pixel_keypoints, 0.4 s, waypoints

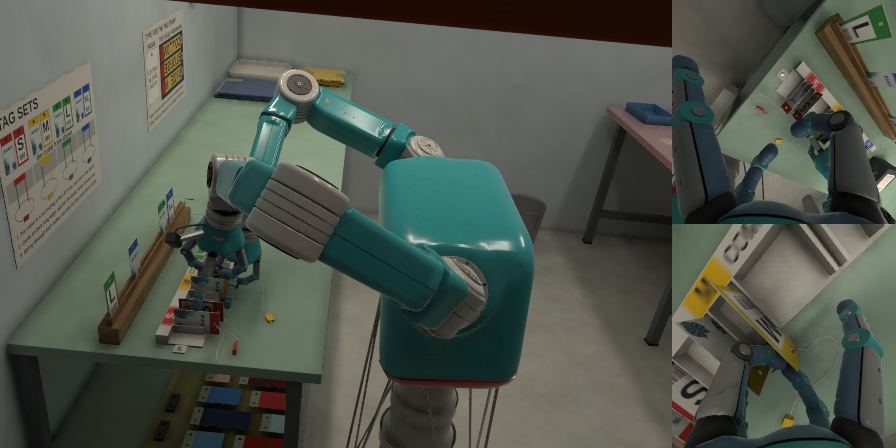R -222 129 1357, -25 83 50, 97 24 8, 0, tips 0 -6 110, 75 0 122, 0 6 110, -76 0 122. L -220 86 1099, -27 75 60, -96 -29 -8, 24, tips 0 18 111, 97 0 108, 0 -19 112, -95 0 110. Base. Camera 788, 8 -88 -46

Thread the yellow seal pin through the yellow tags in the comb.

R405518499389584499401588499t500509492i500500500m500487490r501500500 L387495500365567500386575500t500500500i499500500m500500500r498500499 B500500500
